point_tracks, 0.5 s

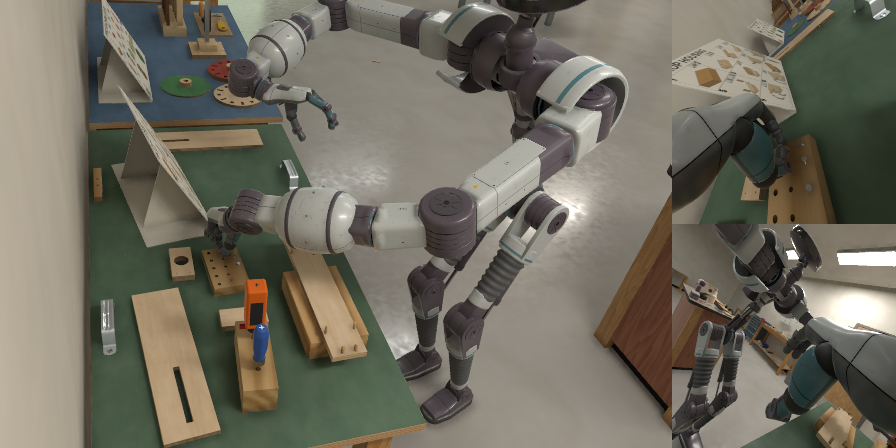R -56 -274 1780, 49 81 32, 78 -25 -58, 96, tips 21 0 153, 29 117 155, 6 117 154. L -307 65 1612, -30 76 58, 54 63 -55, 0, tips 24 -47 132, 28 -68 135, 9 -56 78. Base. Camera 1888, 13 -79 -60
0: (293.7, 90.7, 1.742)
1: (300.2, 134.0, 1.814)
2: (331.0, 120.4, 1.747)
3: (0.021, 0.000, 0.153)
4: (0.029, 0.117, 0.155)
5: (0.006, 0.117, 0.154)
10: (226.0, 212.4, 1.543)
11: (218.4, 250.6, 1.606)
12: (215.0, 245.5, 1.617)
13: (0.024, -0.047, 0.132)
14: (0.028, -0.068, 0.135)
15: (0.009, -0.056, 0.078)
base: (0.000, 0.000, 0.000)

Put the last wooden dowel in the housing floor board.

0: (293.8, 90.6, 1.742)
1: (300.2, 134.0, 1.814)
2: (331.2, 120.4, 1.746)
3: (0.021, -0.001, 0.153)
10: (238.4, 191.8, 1.504)
11: (230.4, 231.6, 1.568)
12: (227.3, 226.5, 1.580)
13: (0.025, -0.052, 0.130)
14: (0.028, -0.063, 0.132)
